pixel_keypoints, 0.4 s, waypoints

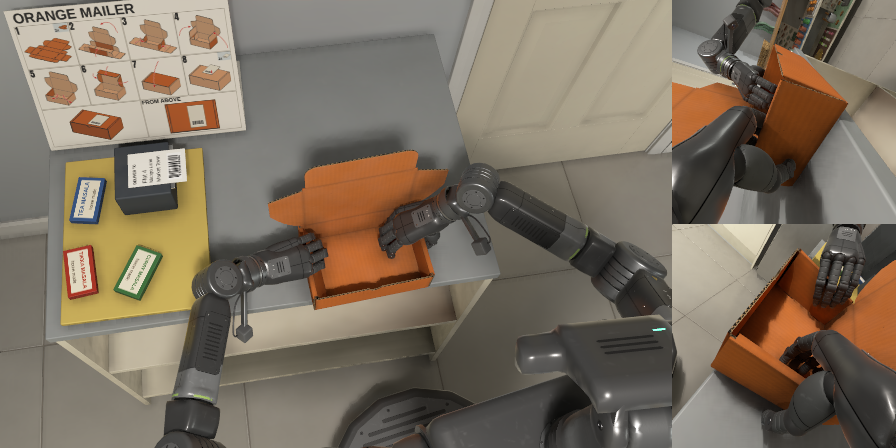R 148 48 1335, -3 41 91, -98 19 -11, 62, tips 15 8 124, 21 84 126, 4 85 125, -13 86 122, -28 88 109. L -64 71 1303, 19 -15 97, -96 17 21, 17, tips 16 -42 122, 21 -75 125, 4 -73 125, -13 -72 121, -27 -75 109. Base. Camera 2048, 2 -42 -91

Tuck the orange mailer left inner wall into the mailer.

R579505512594533509555546512t500501500i499502499m500498502r500500500 L466567498463554498474551504t503475487i500512498m500509497r500504499l500501500 B500500500
